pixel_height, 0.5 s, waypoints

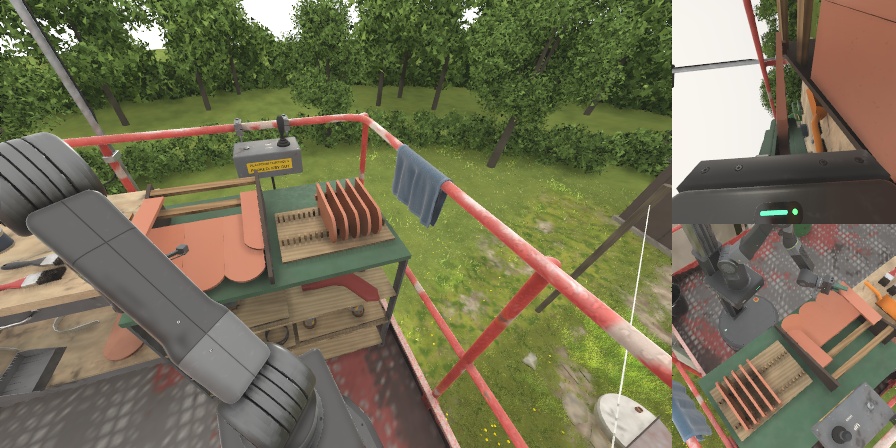R -611 511 516, -75 2 66, 1 100 -2, 12. Base. Camera 693, 0 65 76, 100 0 0

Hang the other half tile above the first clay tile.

R136243159502499500488 B500500500
